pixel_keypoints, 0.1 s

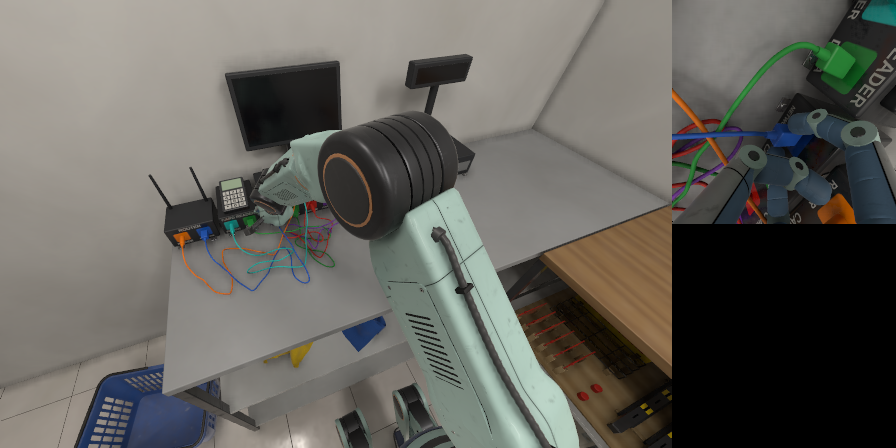R -180 -22 791, -19 19 96, -28 -95 13, 28, tips 0 29 102, 20 1 142, -18 1 141. Base. Head -21 47. Camera 603, 0 -68 -73

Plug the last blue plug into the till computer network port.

R439473500443503499437472501t500500500i513508500m486509500 B500500500
